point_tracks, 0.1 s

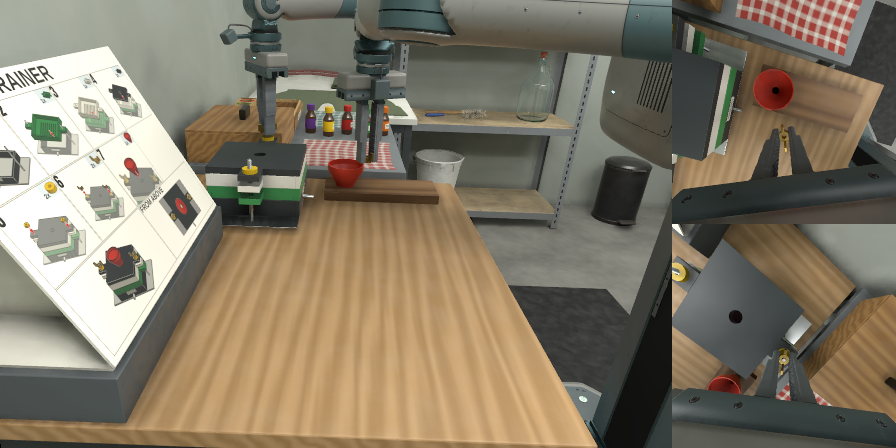R -155 -216 1110, -3 91 41, -51 -37 78, 16. L 64 -141 1017, -4 91 42, 91 -14 38, 16. Base. Camera 406, 3 -91 -42
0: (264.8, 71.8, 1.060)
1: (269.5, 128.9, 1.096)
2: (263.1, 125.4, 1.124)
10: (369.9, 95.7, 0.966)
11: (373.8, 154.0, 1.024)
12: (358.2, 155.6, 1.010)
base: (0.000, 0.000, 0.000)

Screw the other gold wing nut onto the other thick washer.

0: (265.0, 73.2, 1.062)
1: (268.8, 129.6, 1.101)
2: (264.1, 127.0, 1.122)
10: (361.8, 93.7, 0.936)
11: (363.7, 153.9, 0.994)
12: (353.2, 155.9, 0.979)
